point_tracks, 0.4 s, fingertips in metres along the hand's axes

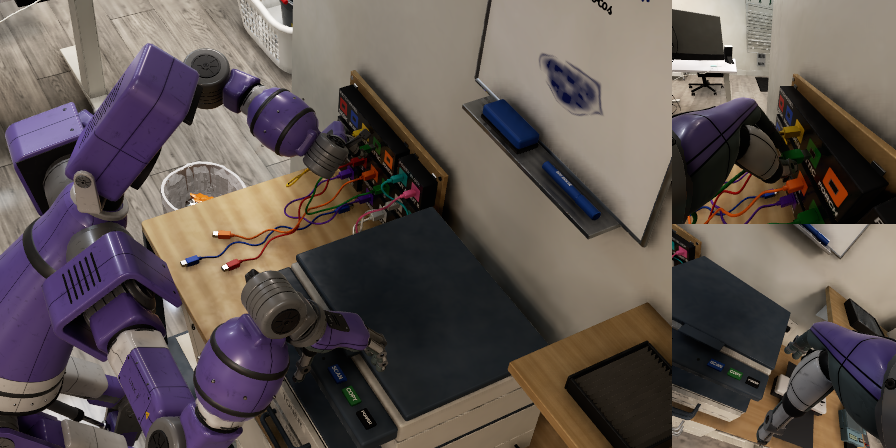R 0 207 1510, -5 70 71, 92 -24 30, 96, tips 15 -12 123, 21 106 124, 4 106 125, -13 107 122. L 49 -158 2177, 53 29 79, 43 71 -55, 3, tips 18 -34 124, 16 -60 125, 7 -45 62, -11 -44 56. Base. Camera 1675, 4 -70 -71
0: (339.2, 310.7, 1.425)
1: (298.8, 373.9, 1.493)
2: (371.0, 351.7, 1.528)
3 thumb: (0.015, -0.012, 0.123)
4 index: (0.021, 0.106, 0.124)
5 middle: (0.004, 0.106, 0.125)
6 ring: (-0.013, 0.107, 0.122)
10: (327.8, 128.5, 2.082)
11: (360.5, 152.7, 2.171)
12: (355.7, 145.5, 2.184)
13 thumb: (0.018, -0.034, 0.124)
14 index: (0.016, -0.060, 0.125)
15 middle: (0.007, -0.045, 0.062)
16 ring: (-0.011, -0.044, 0.056)
base: (0.000, 0.000, 0.000)

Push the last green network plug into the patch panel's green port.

10: (329.5, 127.6, 2.083)
11: (361.8, 151.5, 2.172)
12: (357.6, 145.2, 2.184)
13 thumb: (0.017, -0.047, 0.120)
14 index: (0.018, -0.047, 0.121)
15 middle: (0.007, -0.045, 0.063)
